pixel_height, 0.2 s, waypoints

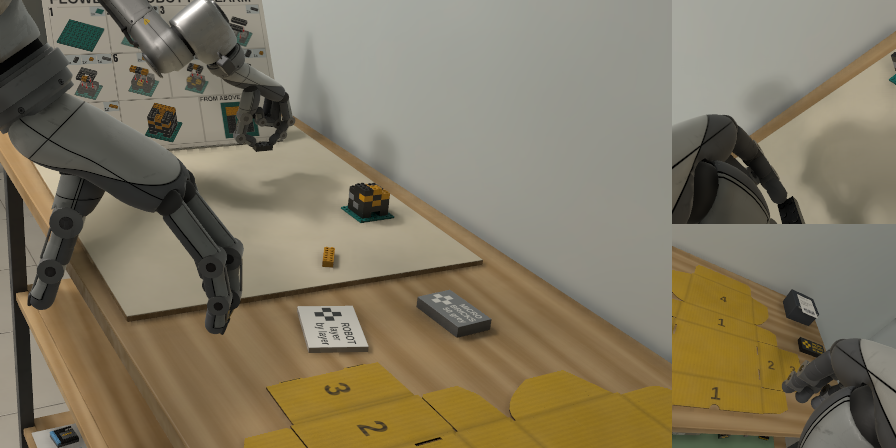R -118 318 599, 0 100 0, 100 0 -2, 104, tips 9 -10 133, 25 112 135, 7 113 135, -11 113 131. L -85 528 1581, 1 100 0, -86 1 -51, 13, tips 16 -29 123, 18 -70 124, 7 -47 74, -11 -44 65. Base. Camera 598, 3 39 92, 100 -8 0

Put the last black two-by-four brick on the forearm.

R133293280 L282143078499534499487t501491498i501509497m500500498r500499498 B500500500
